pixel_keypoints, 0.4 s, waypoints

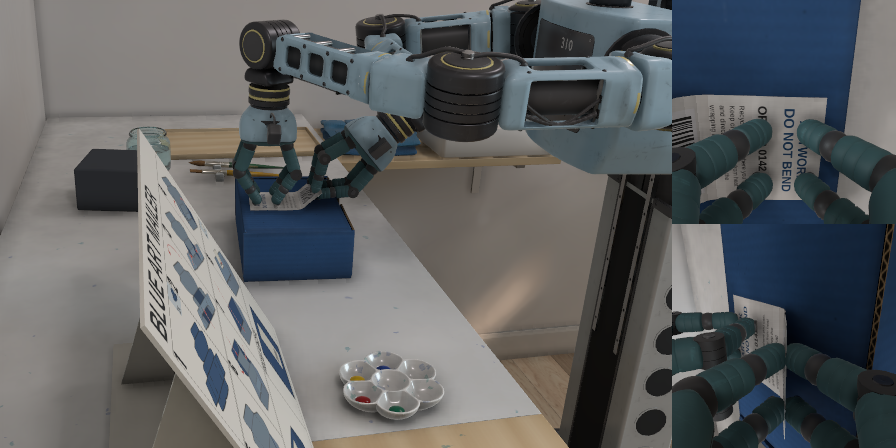R -26 -60 1153, -78 62 11, 60 69 40, 0, tips 19 -5 131, 19 7 130, -19 6 131, -19 -5 131. L -107 -49 1143, -7 92 38, -98 0 -19, 13, tips 18 15 131, 19 -15 131, -19 -15 131, -19 14 131. Base. Camera 486, 5 -92 -38

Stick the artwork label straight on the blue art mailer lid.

R543369501478436500486450500t500510496i500486493m500482490r500516491 L433346503417460503442460504t500500500i500499501m500500500r500501500 B500500500
